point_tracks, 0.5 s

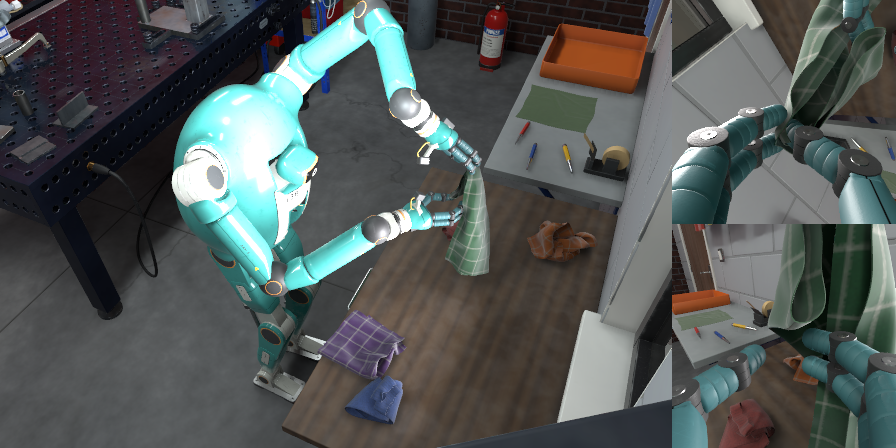R 312 -56 1528, 91 -30 29, 42 62 -66, 27, tips 0 -22 145, 12 22 147, -12 21 147. L 327 -142 1404, 73 55 40, -35 -20 91, 0, tips 0 5 147, 12 -6 148, -12 -6 147. Base. Camera 2078, -4 -71 -70
0: (413.8, 215.3, 1.492)
1: (448.4, 196.6, 1.543)
2: (458.2, 207.1, 1.512)
3: (0.000, -0.022, 0.145)
4: (0.012, 0.022, 0.147)
5: (-0.012, 0.021, 0.147)
10: (437.4, 134.0, 1.355)
11: (467.8, 163.9, 1.413)
12: (472.4, 164.8, 1.394)
13: (0.000, 0.005, 0.147)
14: (0.012, -0.006, 0.148)
15: (-0.012, -0.006, 0.147)
base: (0.000, 0.000, 0.000)

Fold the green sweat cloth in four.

0: (413.9, 215.5, 1.492)
1: (448.5, 196.7, 1.543)
2: (458.5, 207.4, 1.512)
4: (0.012, 0.021, 0.147)
10: (437.4, 133.9, 1.355)
11: (467.7, 163.9, 1.413)
12: (472.4, 164.7, 1.394)
13: (0.000, -0.009, 0.140)
14: (0.012, 0.007, 0.142)
15: (-0.012, 0.004, 0.143)
